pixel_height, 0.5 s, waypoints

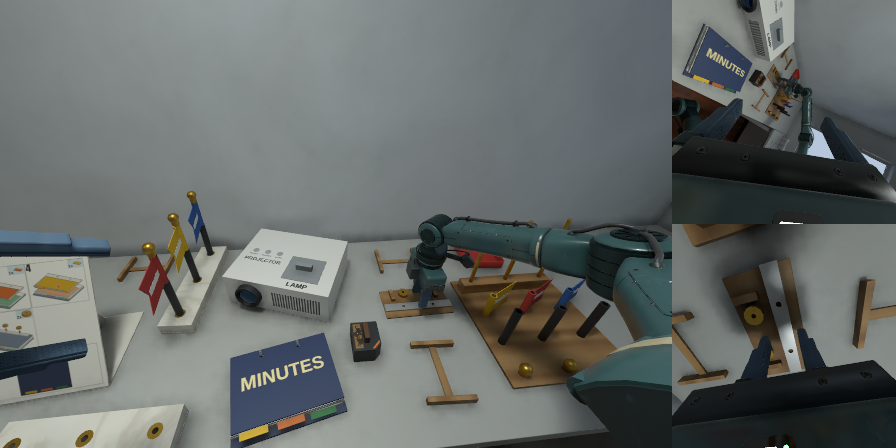R 218 559 497, -1 100 1, 9 1 -100, 38. L -257 222 190, 63 50 59, 36 -86 35, 110. Base. Head -22 34. Camera 603, 0 56 83, 100 0 0

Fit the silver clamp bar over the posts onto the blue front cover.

R418303015500499500500 L081300382
